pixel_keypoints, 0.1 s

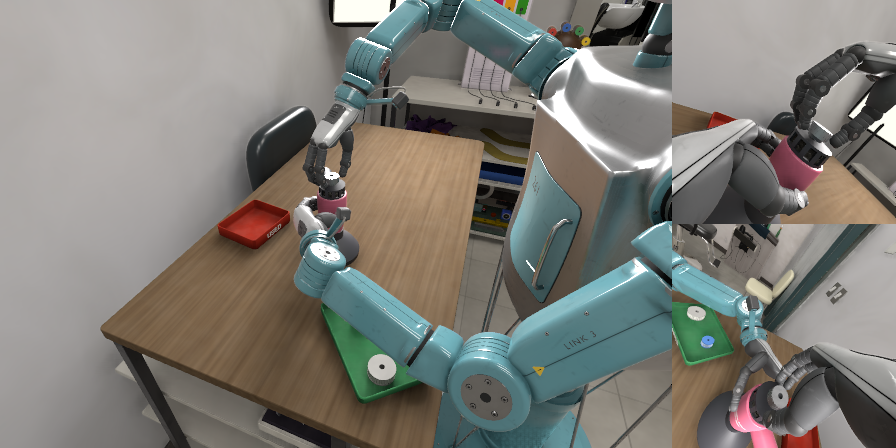R -8 -96 720, 0 80 59, -75 39 -53, 42, tips 15 18 125, 24 75 125, 7 75 126. L -8 -34 767, 53 -31 79, 84 33 -44, 52, tips 16 -14 124, 21 -81 125, 4 -81 125. Base. Camera 541, 0 -81 -59

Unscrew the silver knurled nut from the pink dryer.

R495339500510422492480431508t500500500i500499500m500500500 L461501500507481504485469496t505464490i499525495m500515496 B500500500
